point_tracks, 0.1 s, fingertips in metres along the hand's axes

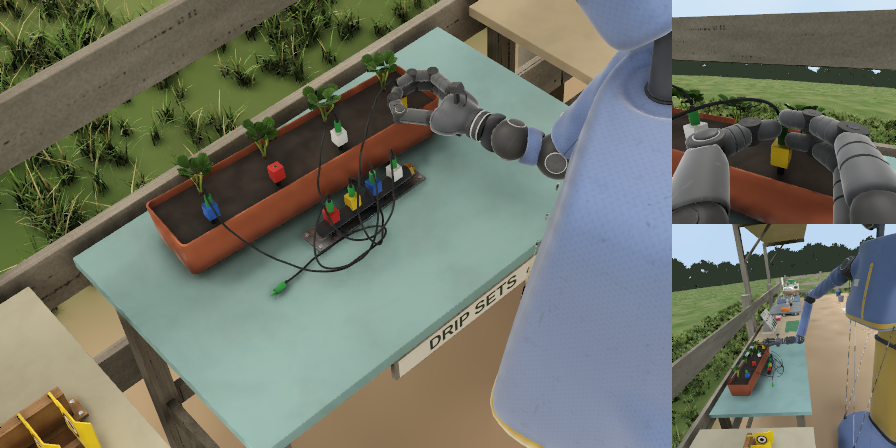R 124 -273 2225, -79 -43 44, 61 -62 48, 0, tips 0 -14 160, 15 3 160, -15 12 161. Base. Camera 1622, -10 -67 -73
0: (447.2, 109.4, 2.173)
1: (394.1, 88.9, 2.221)
2: (400.0, 83.2, 2.230)
3 thumb: (0.000, -0.014, 0.160)
4 index: (0.015, 0.003, 0.160)
5 middle: (-0.015, 0.012, 0.161)
base: (0.000, 0.000, 0.000)

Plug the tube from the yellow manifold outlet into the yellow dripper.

0: (447.2, 115.0, 2.181)
1: (394.4, 94.8, 2.230)
2: (400.2, 89.1, 2.239)
3 thumb: (0.000, 0.005, 0.146)
4 index: (0.015, -0.011, 0.151)
5 middle: (-0.015, -0.006, 0.150)
